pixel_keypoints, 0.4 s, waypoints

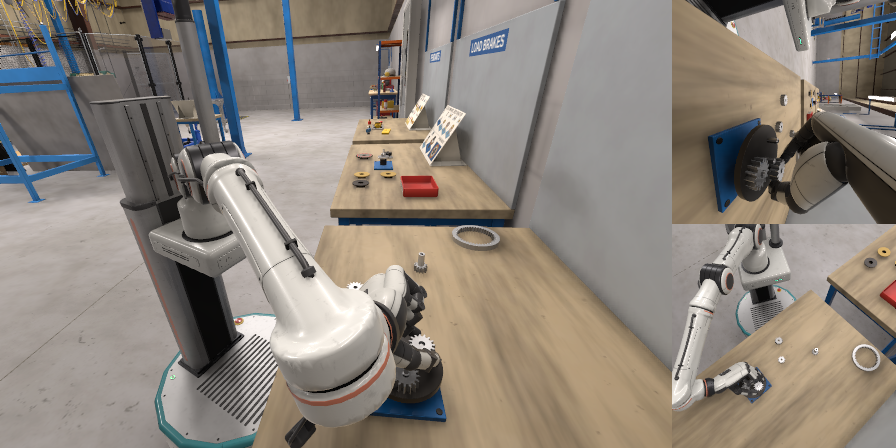R 135 191 482, 73 49 47, -28 -41 87, 19, tips 22 38 176, 21 92 178, 9 64 89, -15 61 79, -31 59 72. Base. Camera 470, -5 -89 -45

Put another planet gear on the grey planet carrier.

R532644510586690523578674495t502524493i504474492m500500500r500501500l501499501 B500500500
